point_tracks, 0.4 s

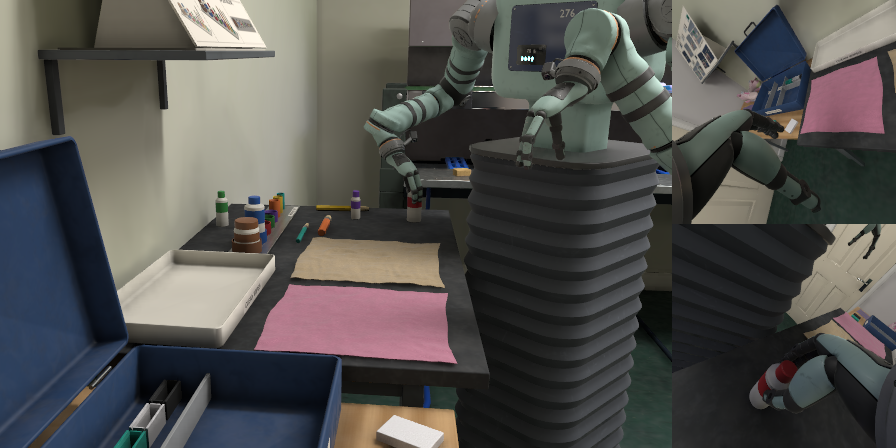R 195 -68 1572, 25 92 32, 24 26 -94, 28, tips 13 19 104, 18 60 105, 3 59 105. L 313 -101 959, 0 96 27, 77 -17 62, 81, tips 13 10 103, 18 -89 104, 3 -90 105. Base. Camera 413, 0 -96 -26
0: (403.0, 149.6, 1.534)
1: (410.0, 193.6, 1.595)
2: (416.8, 197.8, 1.550)
3: (0.013, 0.019, 0.104)
4: (0.018, 0.060, 0.105)
5: (0.003, 0.059, 0.105)
10: (548.8, 75.0, 0.927)
11: (559.7, 152.9, 0.990)
12: (521.8, 159.7, 0.928)
13: (0.013, 0.010, 0.103)
14: (0.018, -0.089, 0.104)
15: (0.003, -0.090, 0.105)
base: (0.000, 0.000, 0.000)

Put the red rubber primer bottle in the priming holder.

0: (397.0, 139.2, 1.524)
1: (405.9, 184.5, 1.576)
2: (409.8, 187.3, 1.544)
3: (0.015, 0.037, 0.099)
4: (0.017, 0.046, 0.101)
5: (0.003, 0.052, 0.103)
10: (548.7, 75.0, 0.927)
11: (559.6, 153.0, 0.990)
12: (521.8, 159.7, 0.928)
